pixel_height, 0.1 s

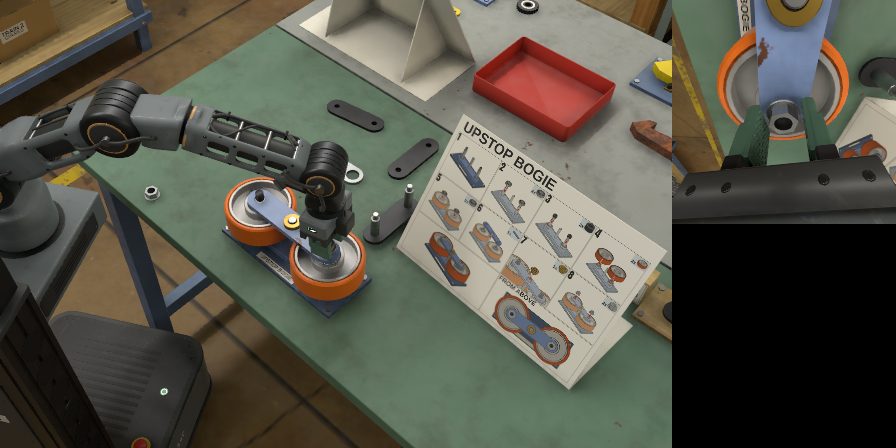R -19 1104 858, 1 100 0, 48 -1 88, 35. Base. Camera 1229, 0 78 63, 100 0 0

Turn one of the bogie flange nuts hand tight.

R326241125499448500500 B500500500
